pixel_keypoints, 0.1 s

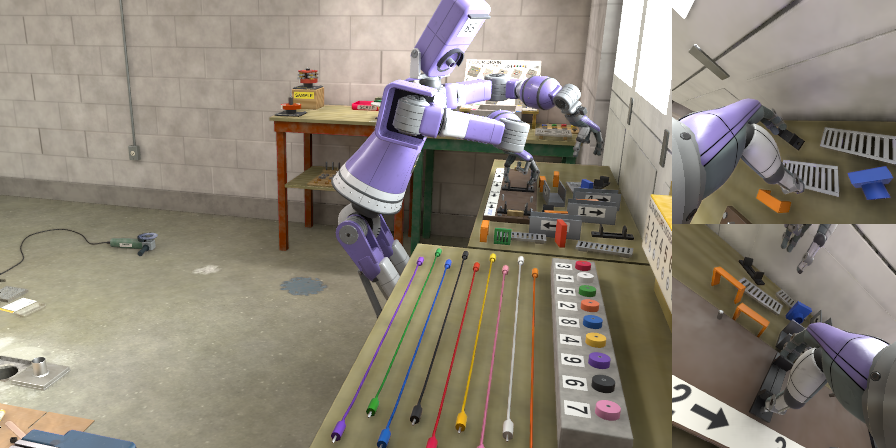R 642 -154 2284, -1 96 27, 96 8 -26, 67, tips 16 4 124, 24 87 125, 7 86 125, -10 43 55. L 884 -252 2298, -1 95 30, -92 11 -37, 83, tips 15 2 124, 24 -95 125, 6 -96 125, -10 -40 66. Base. Camera 1499, 0 -95 -31

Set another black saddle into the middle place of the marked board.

R684381499667431500696433499t500500500i500501500m500501500r500500501 L760339514748392512764387515t500499500i500500500m500501500r500500500 B500500500
